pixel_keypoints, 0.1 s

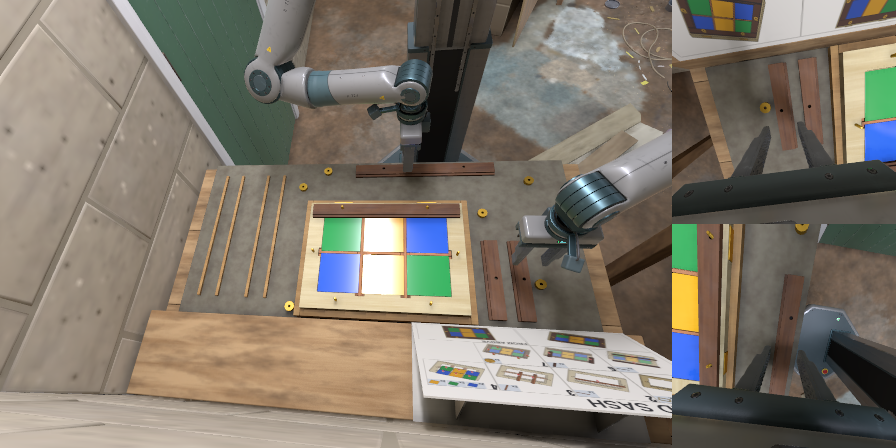R 194 -177 962, 13 44 89, 7 -90 44, 49. L 432 78 786, 14 44 89, -99 -1 16, 50. Base. Camera 881, -13 -44 -89

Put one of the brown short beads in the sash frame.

R572369529 L714517500 B500500500
